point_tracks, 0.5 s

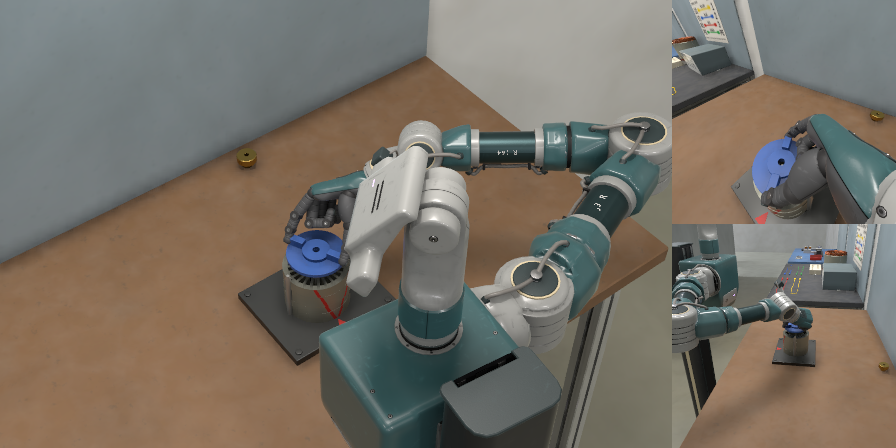R -30 34 1724, -31 94 15, -88 -34 33, 57, tips 15 -2 125, 15 94 126, 6 45 63, -10 42 56, -22 41 51. Base. Camera 1420, -1 -68 -73
0: (339.4, 171.6, 1.706)
1: (337.2, 253.8, 1.711)
2: (293.7, 236.4, 1.737)
3: (0.015, -0.002, 0.125)
4: (0.015, 0.094, 0.126)
5: (0.006, 0.045, 0.063)
6: (-0.010, 0.042, 0.056)
7: (-0.022, 0.041, 0.051)
base: (0.000, 0.000, 0.000)

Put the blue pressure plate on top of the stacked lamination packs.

0: (339.3, 177.4, 1.714)
1: (333.1, 257.4, 1.722)
2: (298.3, 243.6, 1.743)
3: (0.017, 0.026, 0.125)
4: (0.017, 0.067, 0.126)
7: (-0.021, 0.041, 0.051)
